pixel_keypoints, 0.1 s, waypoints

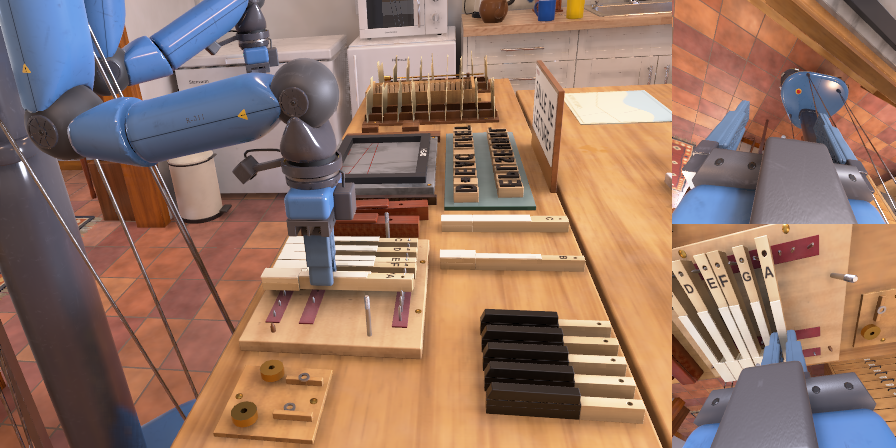R -16 59 712, 8 90 43, -17 44 -88, 11. L -161 -264 1244, 9 90 43, 17 41 -90, 94. Base. Camera 1294, -9 -90 -43

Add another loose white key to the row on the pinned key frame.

R477453509489575505485591511 L418235500428328500425311500 B500500500
